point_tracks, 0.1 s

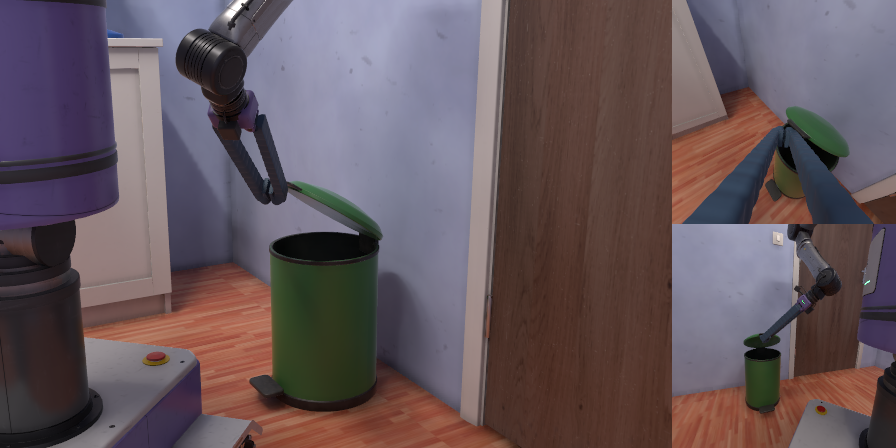R -137 -70 1479, 15 46 87, 98 5 -20, 0. Camera 777, 0 -97 -24
0: (255.8, 159.2, 1.374)
1: (265.5, 189.8, 1.481)
2: (274.6, 190.2, 1.477)

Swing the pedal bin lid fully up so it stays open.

0: (267.1, 138.4, 1.381)
1: (277.6, 171.0, 1.487)
2: (286.5, 171.4, 1.482)
